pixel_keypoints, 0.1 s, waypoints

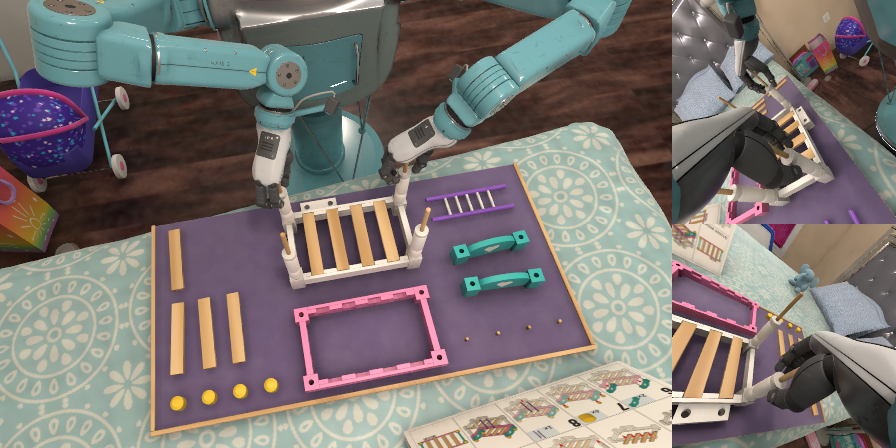R -102 -60 828, 3 44 90, -36 84 -40, 27, tips 14 26 125, 24 68 125, 6 68 125. L 129 -98 839, 5 44 90, 95 -29 9, 27, tips 16 -25 124, 24 -67 126, 6 -68 125. Base. Camera 876, -3 -45 -89

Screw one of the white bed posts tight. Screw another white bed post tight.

R433393498440433500448467496t501498500i500502500m500502500 L574359499574404508561435490t499501500i499498500m500498500 B500501500
